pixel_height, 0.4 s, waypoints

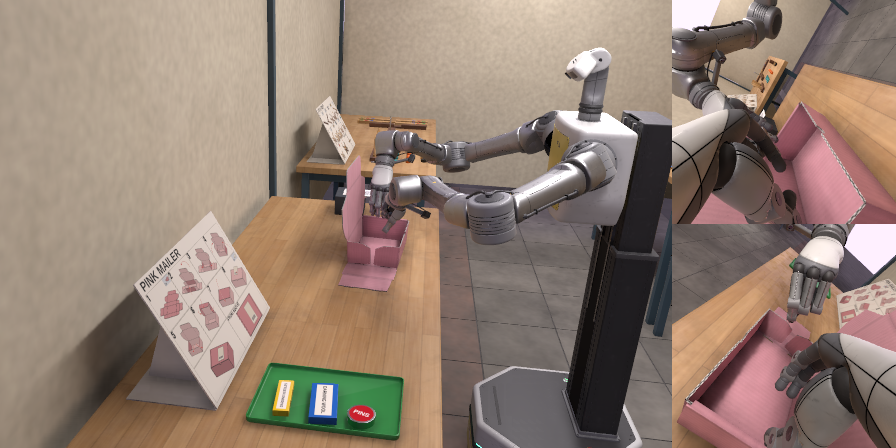R 174 670 1890, -3 100 3, -23 2 -97, 42, tips 14 22 134, 25 80 135, 7 80 135, -11 81 132. L 175 663 1725, -34 90 28, -25 20 -95, 12, tips 16 -31 122, 18 -71 124, 7 -47 80, -11 -44 72. Base. Camera 784, 1 36 93, 100 -3 0

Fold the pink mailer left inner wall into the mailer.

R378227081500500497501t500500500i500500500m500500500r500500500 L377236122499503481499t500499500i499501500m500501500r500500500 B500500500
